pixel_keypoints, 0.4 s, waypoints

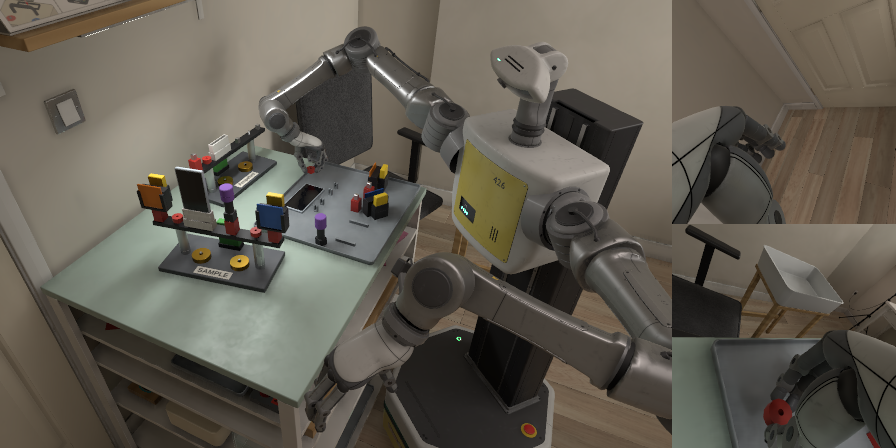R -83 -184 1581, 0 79 61, 95 -18 24, 20, tips 16 32 134, 25 69 135, 7 68 135, -11 45 61. L 26 254 718, 0 79 61, 93 -23 30, 104, tips 9 10 133, 25 -112 135, 6 -113 135, -11 -113 131. Base. Camera 872, 0 -79 -61

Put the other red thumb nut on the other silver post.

R468359500466411500473408499t501517496i499492497m500492497r500502499 L519675500 B500500500
